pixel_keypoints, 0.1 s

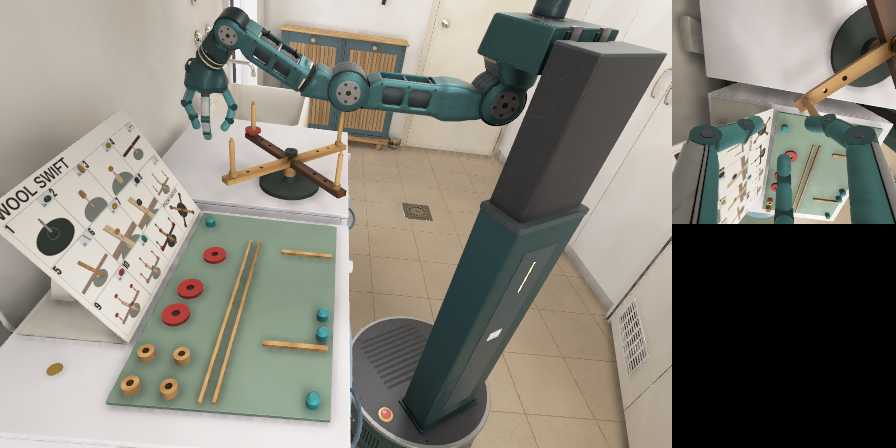R -306 -234 943, -13 81 58, 92 31 -23, 56, tips 0 -36 153, 32 18 152, -31 18 153. Base. Camera 621, 12 -80 -58

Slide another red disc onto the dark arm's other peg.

R366291446354364448384376451t500500500i500500500m500500500 B500500500
